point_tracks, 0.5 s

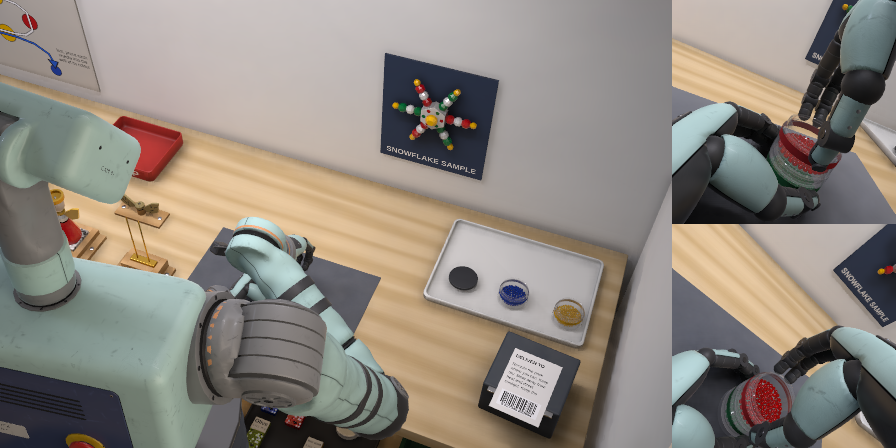R -76 86 1394, 0 67 74, 54 -63 56, 48, tips 9 7 104, 19 67 105, 4 68 106. L -77 117 1424, 94 25 21, -5 75 -66, 43, tips 14 -12 104, 19 -67 105, 5 -68 105. Base. Camera 1154, -1 -67 -74
0: (287.2, 226.4, 1.305)
1: (278.9, 286.7, 1.375)
2: (301.6, 260.3, 1.413)
3: (0.009, 0.007, 0.104)
4: (0.019, 0.067, 0.105)
5: (0.004, 0.068, 0.106)
10: (223.5, 273.8, 1.399)
11: (289.0, 305.1, 1.404)
12: (292.1, 276.2, 1.445)
13: (0.014, -0.012, 0.104)
14: (0.019, -0.067, 0.105)
15: (0.005, -0.068, 0.105)
base: (0.000, 0.000, 0.000)

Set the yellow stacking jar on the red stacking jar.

0: (346.5, 216.8, 1.274)
1: (330.7, 282.6, 1.338)
2: (361.1, 249.9, 1.386)
3: (0.011, -0.001, 0.104)
4: (0.018, 0.079, 0.105)
5: (0.004, 0.078, 0.106)
10: (223.4, 274.3, 1.400)
11: (289.2, 301.7, 1.410)
12: (291.4, 279.9, 1.442)
13: (0.018, -0.050, 0.091)
14: (0.017, -0.042, 0.099)
15: (0.004, -0.054, 0.102)
